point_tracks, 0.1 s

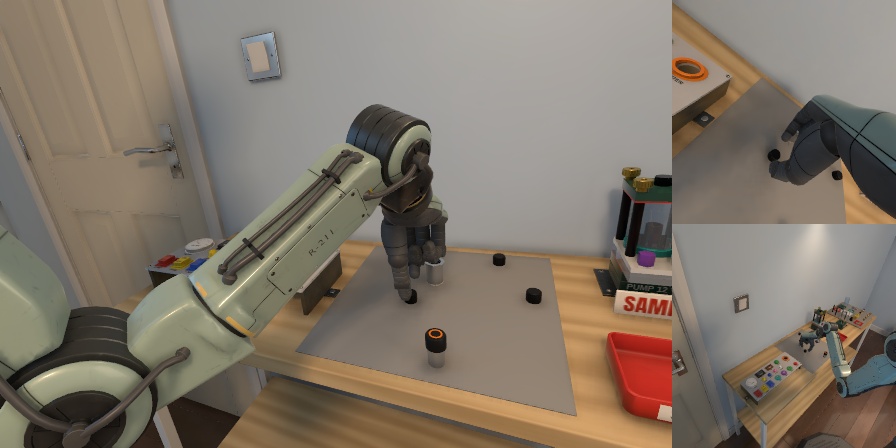R 116 85 568, 12 93 35, 42 -37 83, 24, tips 19 26 149, 20 87 150, 8 52 90, -13 49 80. Camera 333, -12 -93 -35
0: (404.4, 205.2, 0.525)
1: (405.0, 284.6, 0.549)
2: (412.1, 270.5, 0.586)
3: (0.019, 0.026, 0.149)
4: (0.020, 0.087, 0.150)
5: (0.008, 0.052, 0.090)
6: (-0.013, 0.049, 0.080)

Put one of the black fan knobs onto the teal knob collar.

0: (404.1, 207.0, 0.526)
1: (404.8, 286.2, 0.550)
2: (411.8, 272.1, 0.587)
4: (0.020, 0.086, 0.150)
5: (0.007, 0.053, 0.089)
